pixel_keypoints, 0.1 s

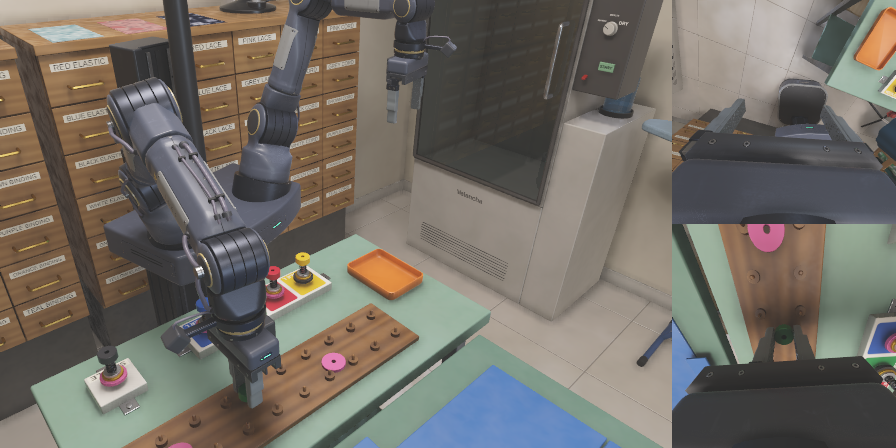R -126 237 736, -1 87 50, -67 -38 64, 26. L 156 -259 1170, -1 86 51, -54 42 -73, 110. Base. Camera 624, 1 -86 -50

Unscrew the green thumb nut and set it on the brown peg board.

R405654504416755516408743493 L571249500554341500579319500 B500500500
